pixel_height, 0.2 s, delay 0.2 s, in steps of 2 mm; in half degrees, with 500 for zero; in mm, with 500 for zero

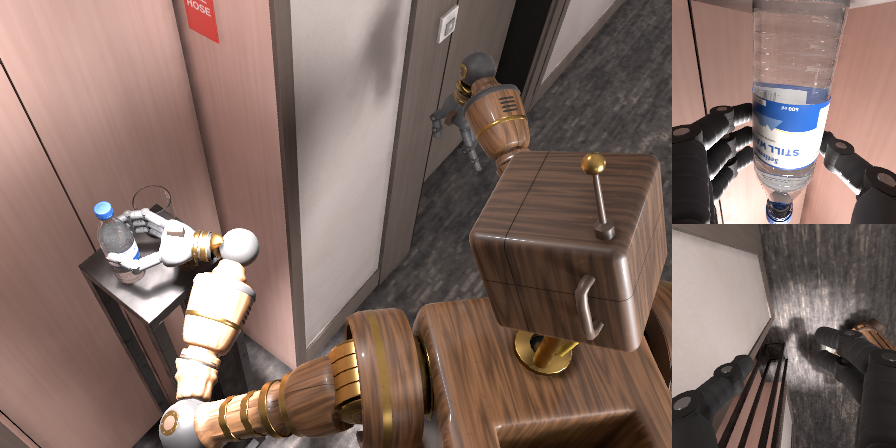R 300 1104 1108, -9 99 5, 74 10 -67, 56, tips 0 -38 145, 23 36 147, 0 36 147, -23 100 131. L -403 1002 720, -100 0 5, -5 0 -100, 52, tips 0 37 144, 23 -33 146, 0 -33 146, -23 -33 147. Camera 2295, 1 79 61, 100 -2 0

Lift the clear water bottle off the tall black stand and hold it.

R448140595500500500499t500500500i500500500m500499500r500503497 L120234664498489504485t500480496i500512498m500512498r500510499
